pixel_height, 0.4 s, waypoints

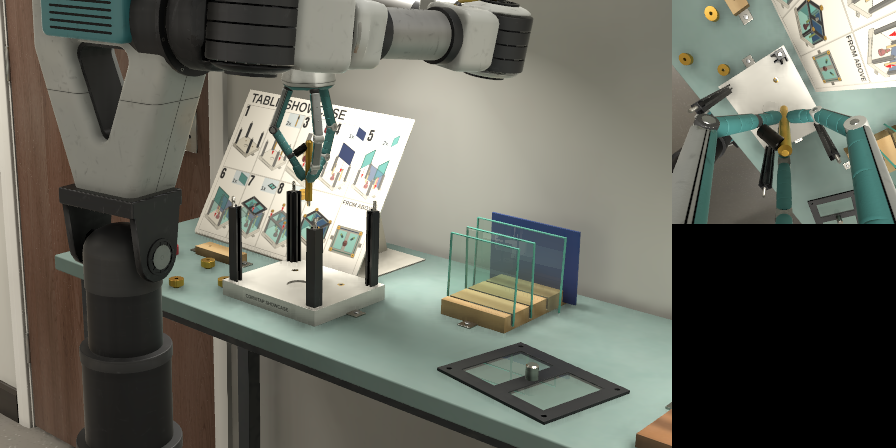R -39 441 1775, 1 100 0, 98 -1 -22, 6, tips 0 -9 198, 9 5 198, -8 5 198. Base. Camera 637, 0 28 96, 100 -1 0

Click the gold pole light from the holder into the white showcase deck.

R338224127499498500499t500513495i481490492m518490492 B500500500
